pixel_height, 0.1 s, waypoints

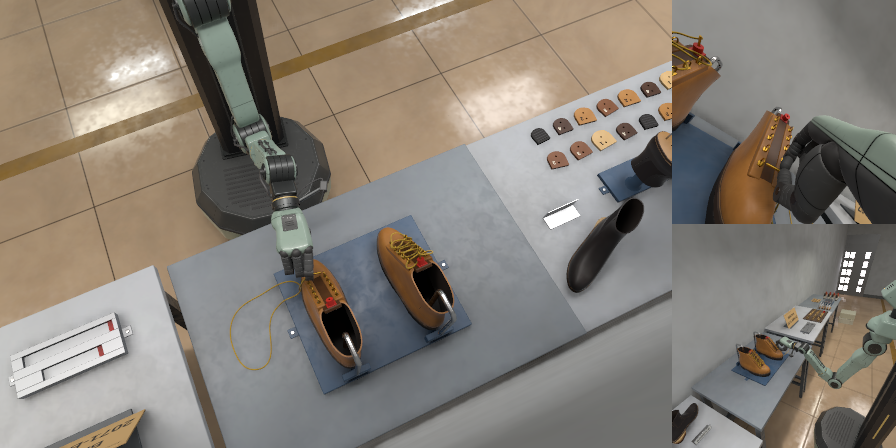R -86 1126 343, 13 76 -63, 13 -65 -75, 0, tips 23 48 129, 25 63 131, 8 53 78, -14 51 69. Camera 1236, -2 92 39, 100 2 0

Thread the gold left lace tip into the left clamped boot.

R307276109499500500501t501505497i501495497m500501499r500500501
